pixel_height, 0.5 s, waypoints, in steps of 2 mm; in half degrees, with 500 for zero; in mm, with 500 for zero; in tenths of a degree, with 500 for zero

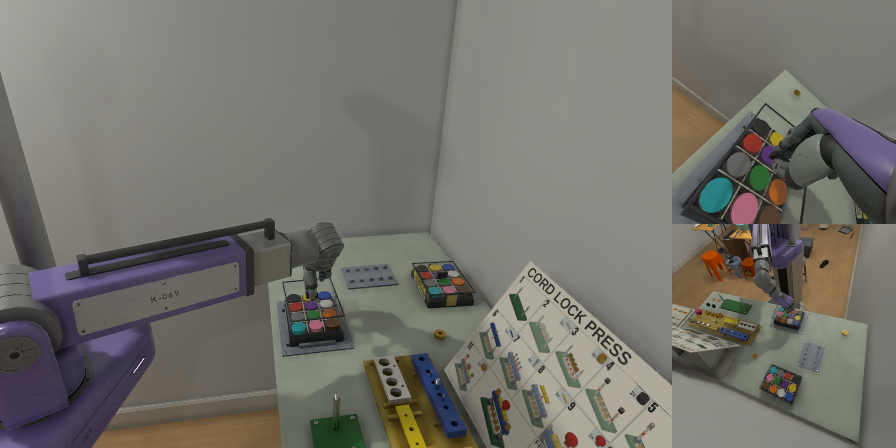R -52 641 946, 0 100 0, -18 0 98, 3, tips 15 38 122, 24 55 121, 7 56 122, -8 28 65, -16 31 57. Base. Camera 1539, 1 43 90, 100 -1 0

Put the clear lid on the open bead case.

R311294445499504499497t502518492i498492497m499491495r500500499l501500501 B500500500
